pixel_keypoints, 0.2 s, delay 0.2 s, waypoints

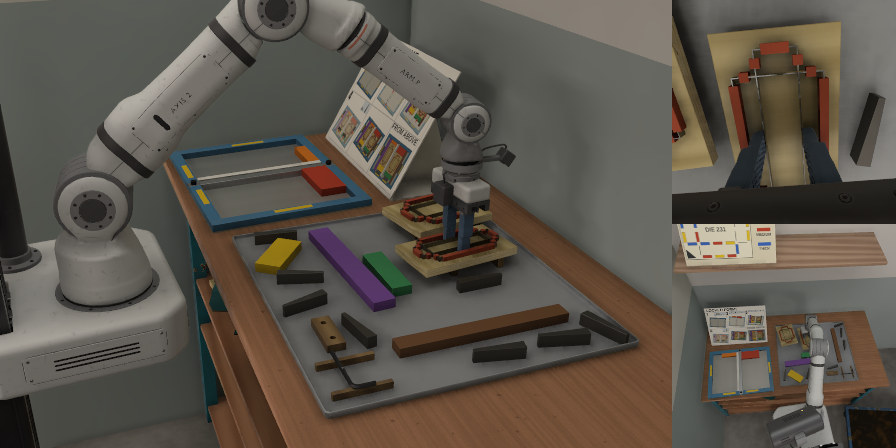R 213 26 1422, 0 90 43, 45 39 -81, 34. Base. Camera 692, -1 -90 -43

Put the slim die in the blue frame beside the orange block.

R609384506598472504612486508 B500500500
